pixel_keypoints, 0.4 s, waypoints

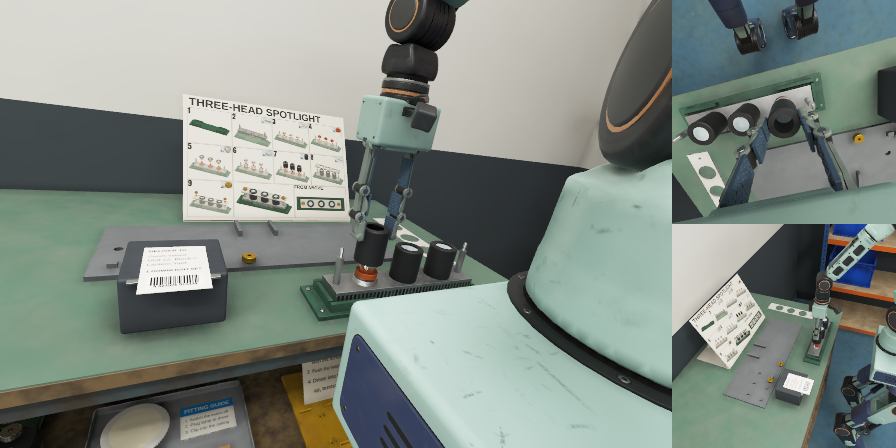R 61 2 512, -16 93 33, -89 0 -45, 46. Base. Camera 291, 15 -93 -33

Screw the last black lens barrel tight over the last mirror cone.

R554395507552509503521510510 B500500500
